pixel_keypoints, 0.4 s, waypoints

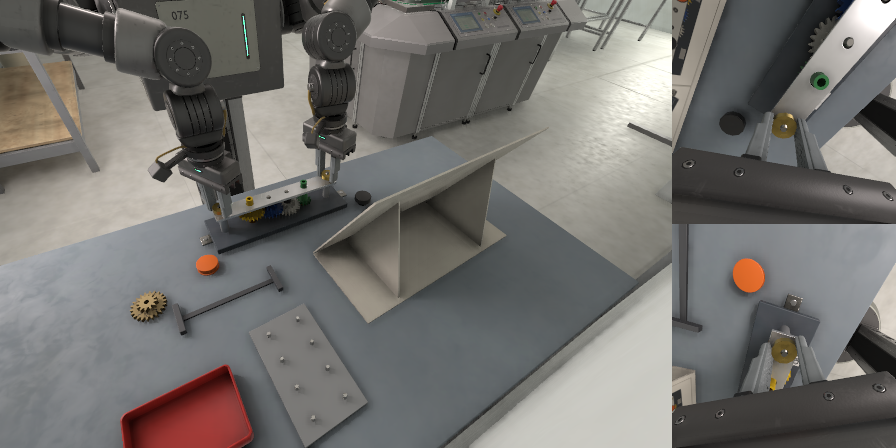R -239 -34 669, -7 70 71, -88 -37 29, 29. L -21 -119 771, -6 70 71, -80 -46 38, 27. Base. Camera 1401, 6 -70 -71

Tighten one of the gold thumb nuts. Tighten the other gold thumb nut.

R372398502382482492386463512 L493353500491415505490429495 B500500500
